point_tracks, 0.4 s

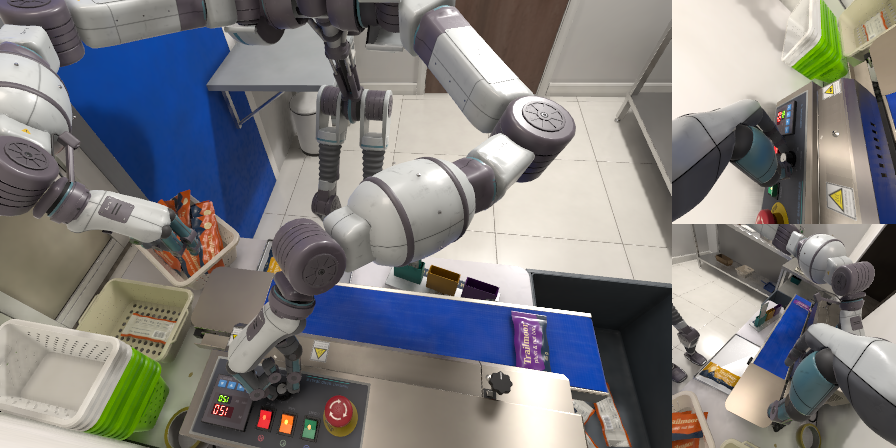R -314 40 680, 3 48 87, 99 13 -11, 48, tips 21 11 154, 21 105 155, 9 54 93. L -91 266 589, 26 85 46, 91 -37 17, 6, tips 18 -39 153, 25 -74 154, 9 -56 79. Base. Camera 916, -12 -61 -79
0: (135.3, 211.4, 0.575)
1: (151.4, 241.5, 0.684)
2: (185.3, 246.5, 0.677)
3: (0.021, 0.011, 0.154)
4: (0.021, 0.105, 0.155)
5: (0.009, 0.054, 0.093)
10: (251.6, 333.9, 0.534)
11: (286.3, 382.6, 0.591)
12: (271.4, 389.7, 0.587)
13: (0.018, -0.039, 0.153)
14: (0.025, -0.074, 0.154)
15: (0.009, -0.056, 0.079)
base: (0.000, 0.000, 0.000)

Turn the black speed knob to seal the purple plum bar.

0: (135.8, 210.8, 0.575)
1: (151.7, 241.1, 0.684)
2: (185.8, 246.1, 0.676)
4: (0.022, 0.105, 0.155)
10: (253.0, 334.0, 0.534)
11: (288.7, 382.5, 0.591)
12: (272.7, 390.3, 0.586)
13: (0.018, -0.038, 0.153)
14: (0.024, -0.075, 0.155)
